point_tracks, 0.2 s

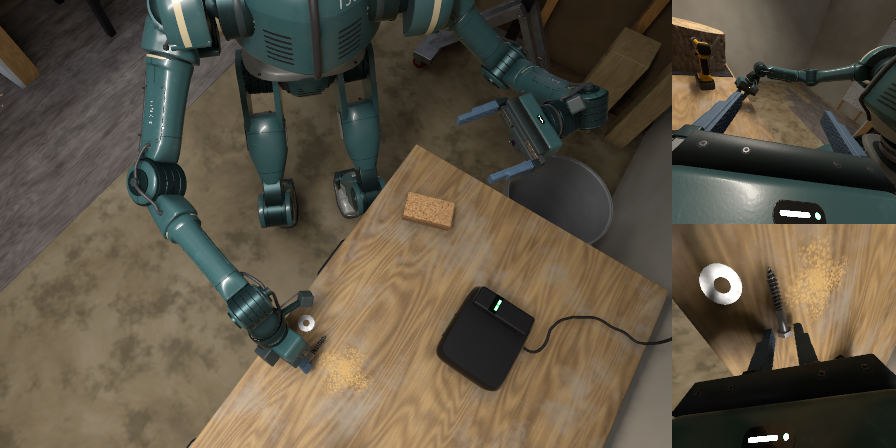R -73 276 893, 34 65 67, 73 27 -63, 27. L 247 -131 768, -93 35 -8, -35 -88 32, 110. Camera 954, 1 -38 -92
0: (272.2, 331.7, 0.812)
1: (290.7, 355.8, 0.908)
2: (306.7, 366.8, 0.878)
10: (541.5, 123.5, 0.778)
11: (462.0, 116.0, 0.789)
12: (496.4, 178.6, 0.748)

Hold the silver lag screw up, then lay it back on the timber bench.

0: (272.4, 332.0, 0.814)
1: (294.9, 359.2, 0.901)
2: (302.3, 364.2, 0.887)
10: (541.5, 123.7, 0.778)
11: (462.0, 116.3, 0.789)
12: (496.4, 178.9, 0.748)
